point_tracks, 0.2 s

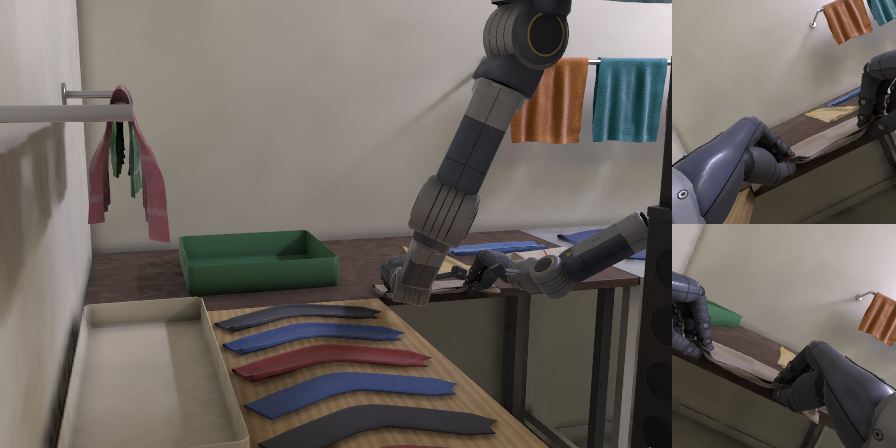R 302 136 1679, -45 60 67, -19 -79 58, 0, tips 14 35 125, 21 49 125, 3 50 126, -13 48 121, -27 49 110. L 162 142 1644, 12 57 81, 18 79 -58, 0, tips 16 -36 126, 24 -50 126, 3 -52 127, -13 -49 122, -27 -49 109. Base. Camera 468, 0 -98 -19
0: (501.0, 253.1, 1.599)
1: (470.5, 287.2, 1.674)
2: (467.9, 279.7, 1.685)
3: (0.014, 0.035, 0.125)
4: (0.021, 0.049, 0.125)
5: (0.003, 0.050, 0.126)
6: (-0.013, 0.048, 0.121)
7: (-0.027, 0.049, 0.110)
10: (406.1, 258.7, 1.546)
11: (409.8, 291.4, 1.638)
12: (407.5, 283.7, 1.649)
13: (0.016, -0.036, 0.126)
14: (0.024, -0.050, 0.126)
15: (0.003, -0.052, 0.127)
16: (-0.013, -0.049, 0.122)
17: (-0.027, -0.049, 0.109)
base: (0.000, 0.000, 0.000)

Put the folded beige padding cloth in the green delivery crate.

0: (501.9, 247.3, 1.609)
1: (472.1, 282.7, 1.681)
2: (469.4, 275.4, 1.693)
3: (0.017, 0.057, 0.117)
4: (0.020, 0.039, 0.121)
5: (0.004, 0.044, 0.123)
6: (-0.012, 0.046, 0.120)
7: (-0.027, 0.050, 0.109)
10: (407.8, 252.5, 1.555)
11: (411.9, 286.4, 1.645)
12: (409.7, 279.0, 1.657)
13: (0.017, -0.060, 0.117)
14: (0.020, -0.037, 0.121)
15: (0.005, -0.044, 0.123)
16: (-0.012, -0.047, 0.121)
17: (-0.027, -0.050, 0.109)
